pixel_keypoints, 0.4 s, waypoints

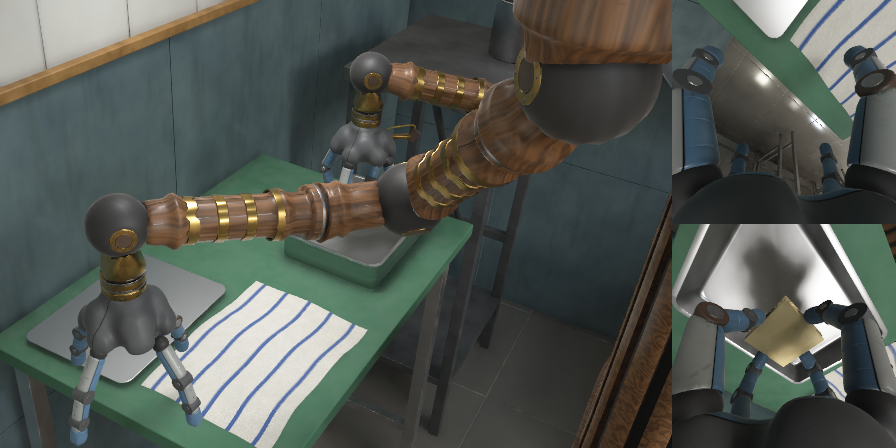R 44 -52 1600, -8 83 55, -47 45 -76, 78, tips 0 -48 178, 50 0 178, 0 49 178, -49 0 178. L -299 238 1121, -7 84 54, 48 -45 75, 195, tips 0 110 179, 110 0 179, 0 -110 179, -110 0 179. Base. Camera 926, 7 -84 -54

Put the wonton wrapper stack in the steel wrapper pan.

R529389501531451497513476504t500524490i464499485m500465485r535500485 L292645500 B500500500
